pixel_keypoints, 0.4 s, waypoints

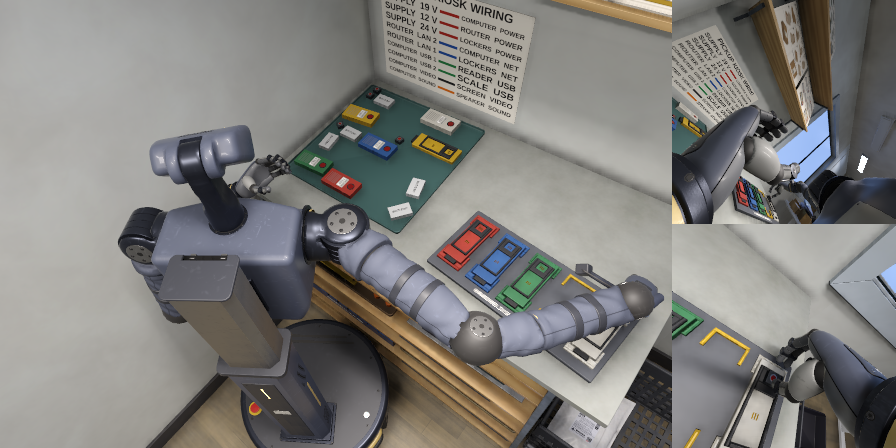R 647 185 1103, 14 58 80, 73 -61 31, 27, tips 15 26 124, 24 68 126, 6 68 126, -10 40 62, -22 40 56. L -155 -116 1196, 65 20 -73, -43 89 -14, 52, tips 15 -14 124, 21 -80 125, 4 -80 125, -12 -81 122, -27 -83 109. Base. Camera 1154, -15 -58 -80

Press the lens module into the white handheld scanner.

R802579511778629509790605511t500500500i500500500m500501500r500500503l500501501 L412420500t500501500i500500500m500500500r500500500l499499501 B500500500
